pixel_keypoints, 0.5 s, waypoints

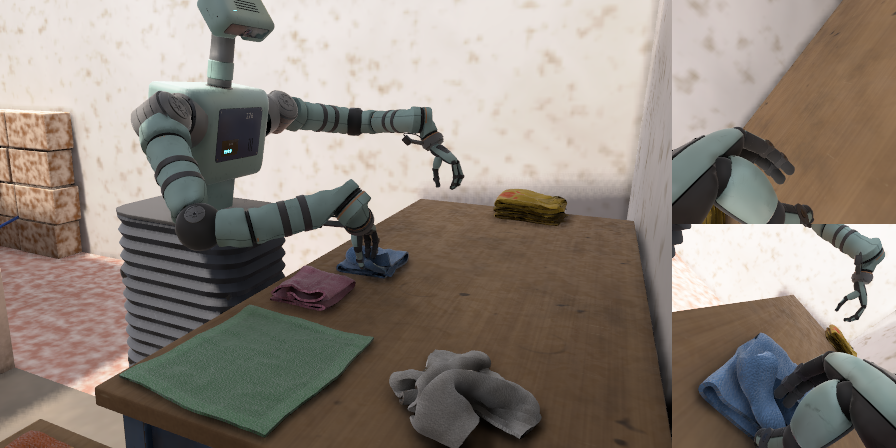R 66 78 1217, 7 91 41, 43 -40 81, 32, tips 13 17 105, 18 62 105, 4 62 105. L 313 -113 1552, -1 97 25, -81 -15 56, 32, tips 12 -17 105, 18 -61 106, 4 -62 105. Base. Camera 1214, 1 -97 -25

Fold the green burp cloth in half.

R524473488519557477527547475t500500500i500500500m500499500 L610377500598438502617441498t500500500m500500500 B500500500
